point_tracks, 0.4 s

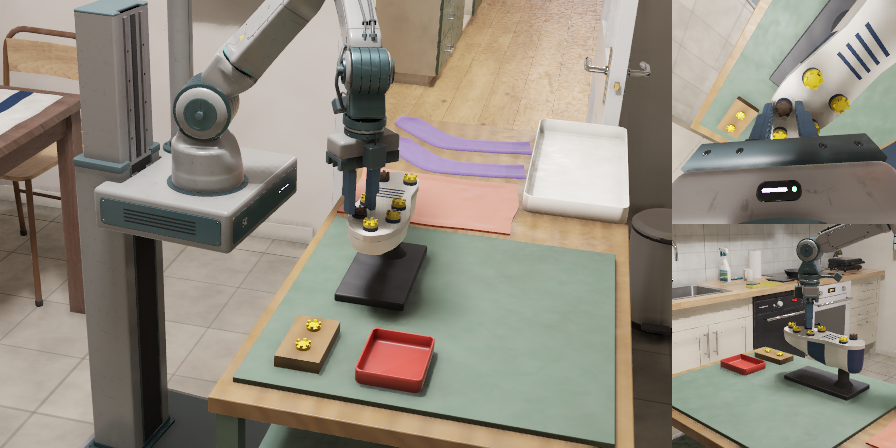R 39 -33 1649, -4 91 41, 86 -18 48, 30. Base. Camera 1712, 4 -91 -41
0: (362.9, 133.3, 1.601)
1: (346.0, 205.4, 1.637)
2: (371.8, 200.4, 1.662)
base: (0.000, 0.000, 0.000)

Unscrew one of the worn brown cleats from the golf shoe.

0: (362.5, 133.1, 1.600)
1: (345.0, 199.7, 1.658)
2: (373.2, 205.4, 1.640)
